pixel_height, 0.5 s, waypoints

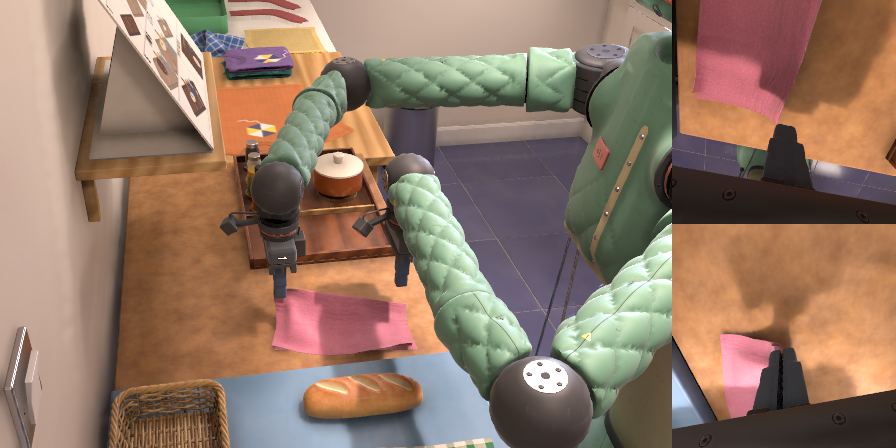R -82 849 1075, 0 100 -2, -18 2 98, 2. L 138 847 1110, 0 100 -2, -18 2 98, 0. Base. Camera 915, 1 55 84, 100 -2 0

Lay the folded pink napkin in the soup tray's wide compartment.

R278283074499500500498 L399273075500501500501 B500500500
